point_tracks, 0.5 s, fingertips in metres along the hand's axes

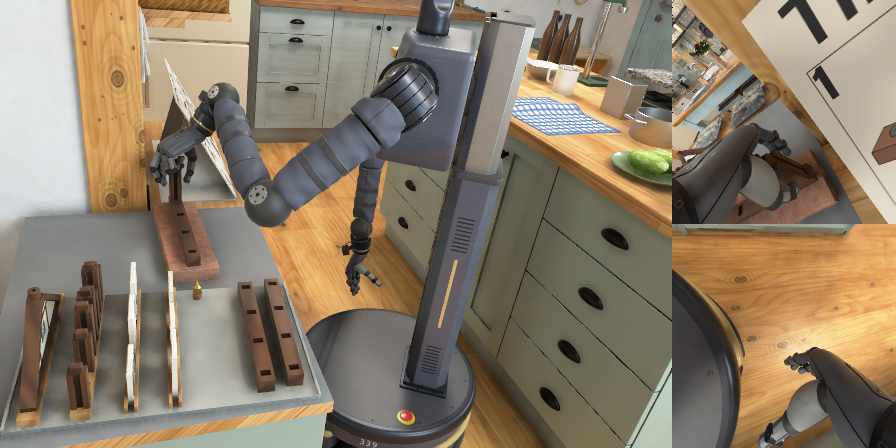R 102 217 1974, 51 85 12, -68 31 67, 96, tips 15 -12 123, 21 106 124, 4 106 125, -13 107 122, -28 104 102. L -378 -108 1361, -12 88 47, 91 -9 41, 38, tips 15 -20 124, 24 -73 126, 7 -73 125, -10 -41 60, -21 -39 54. Base. Camera 1413, 12 -87 -48
0: (347.4, 257.0, 1.959)
1: (377.5, 282.8, 1.935)
2: (353.1, 290.7, 2.013)
3 thumb: (0.015, -0.012, 0.123)
4 index: (0.021, 0.106, 0.124)
5 middle: (0.004, 0.106, 0.125)
6 ring: (-0.013, 0.107, 0.122)
7 little: (-0.028, 0.104, 0.102)
10: (173.7, 128.6, 1.305)
11: (186.4, 176.5, 1.373)
12: (161.4, 177.9, 1.349)
13 thumb: (0.015, -0.020, 0.124)
14 index: (0.024, -0.073, 0.126)
15 middle: (0.007, -0.073, 0.125)
16 ring: (-0.010, -0.041, 0.060)
17 little: (-0.021, -0.039, 0.054)
base: (0.000, 0.000, 0.000)

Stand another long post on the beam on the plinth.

0: (347.4, 257.0, 1.959)
1: (377.5, 282.8, 1.935)
2: (353.2, 290.7, 2.013)
10: (173.1, 103.6, 1.276)
11: (186.2, 153.8, 1.344)
12: (160.5, 154.8, 1.321)
14 index: (0.024, -0.073, 0.125)
15 middle: (0.007, -0.074, 0.125)
16 ring: (-0.010, -0.041, 0.065)
17 little: (-0.021, -0.039, 0.058)
